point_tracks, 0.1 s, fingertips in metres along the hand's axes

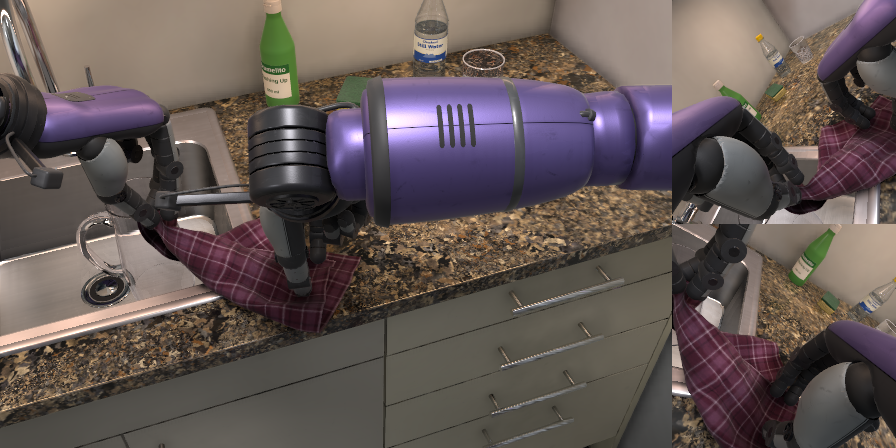R -45 60 959, 4 75 66, 8 -66 74, 37, tips 26 51 217, 41 113 219, 11 115 219, -17 71 115, -37 68 103. L -255 -24 942, 12 65 75, -53 68 -51, 0, tips 26 -69 218, 42 -90 219, 11 -90 219, -18 -75 98, -39 -73 89. Camera 713, -4 -74 -67
0: (296.9, 199.9, 0.880)
1: (301.0, 279.1, 0.938)
2: (305.8, 250.8, 0.980)
3 thumb: (0.026, 0.051, 0.217)
4 index: (0.041, 0.113, 0.219)
5 middle: (0.011, 0.115, 0.219)
6 ring: (-0.017, 0.071, 0.115)
7 little: (-0.037, 0.068, 0.103)
10: (123.4, 142.3, 0.853)
11: (148.8, 210.6, 0.937)
12: (158.3, 201.1, 0.948)
13 thumb: (0.026, -0.069, 0.218)
14 index: (0.042, -0.090, 0.219)
15 middle: (0.011, -0.090, 0.219)
16 ring: (-0.018, -0.075, 0.098)
17 little: (-0.039, -0.073, 0.089)

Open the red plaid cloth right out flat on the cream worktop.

0: (297.2, 202.1, 0.883)
1: (301.3, 283.1, 0.938)
2: (306.6, 251.6, 0.986)
3 thumb: (0.026, 0.048, 0.218)
4 index: (0.042, 0.119, 0.221)
5 middle: (0.011, 0.116, 0.219)
7 little: (-0.037, 0.068, 0.104)
10: (123.4, 142.4, 0.853)
11: (148.8, 210.6, 0.938)
12: (158.3, 201.2, 0.948)
13 thumb: (0.028, -0.090, 0.212)
14 index: (0.039, -0.080, 0.216)
15 middle: (0.010, -0.081, 0.215)
16 ring: (-0.018, -0.076, 0.098)
17 little: (-0.038, -0.073, 0.089)
